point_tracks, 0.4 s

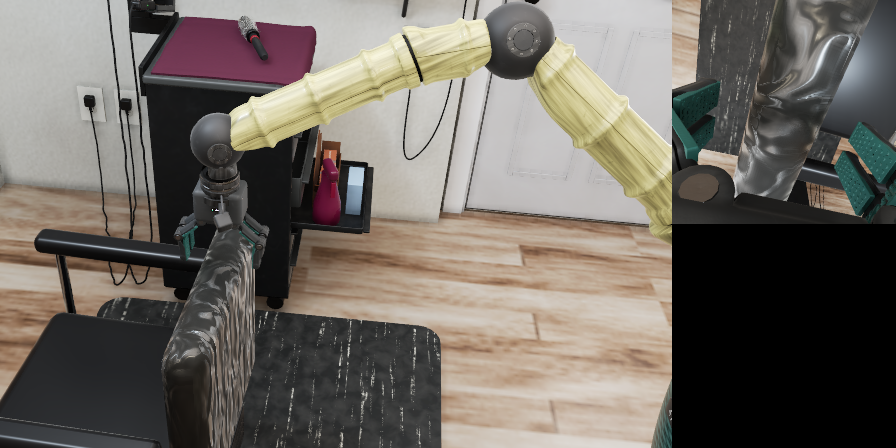R -197 55 1342, -6 80 59, -99 -11 6, 112. Camera 1700, 6 -80 -59
0: (219.7, 198.1, 1.271)
1: (259.2, 259.2, 1.338)
2: (184.8, 250.4, 1.346)

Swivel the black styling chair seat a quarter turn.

0: (217.1, 149.9, 1.214)
1: (258.7, 216.1, 1.281)
2: (181.0, 207.3, 1.289)
